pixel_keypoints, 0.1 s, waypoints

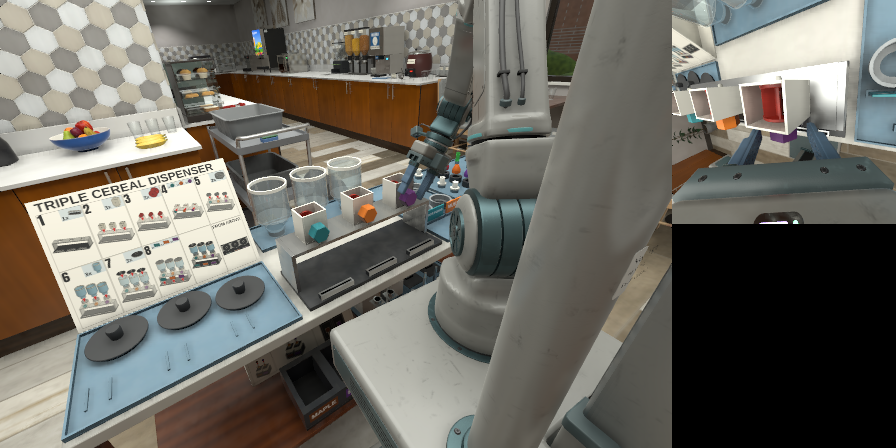R 197 -84 790, -40 87 29, 76 14 64, 64. Base. Camera 502, -7 -86 -50

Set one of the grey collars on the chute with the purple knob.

R596360485564422485583433486 B500500500
